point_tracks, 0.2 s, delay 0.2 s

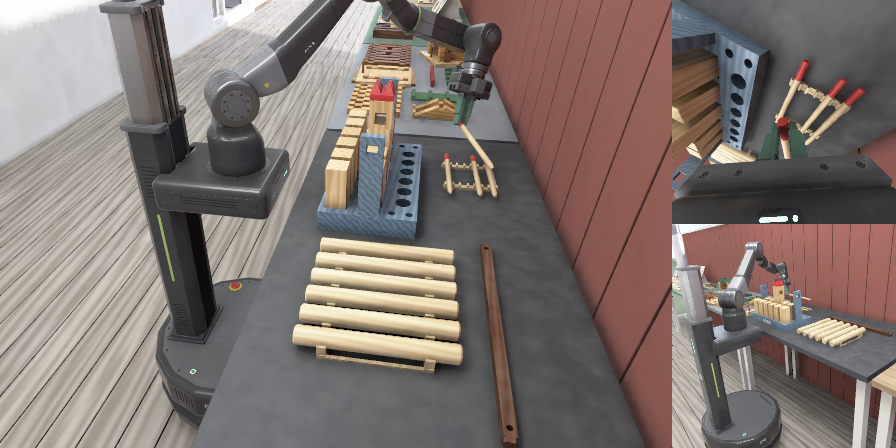R 343 -283 1311, -23 96 16, 90 15 42, 12. Base. Camera 1454, 1 -83 -56
0: (471.5, 76.6, 1.292)
1: (454.7, 119.0, 1.304)
2: (464.0, 121.8, 1.318)
base: (0.000, 0.000, 0.000)

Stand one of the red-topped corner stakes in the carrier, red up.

0: (471.2, 69.2, 1.240)
1: (451.8, 112.4, 1.253)
2: (456.0, 114.7, 1.266)
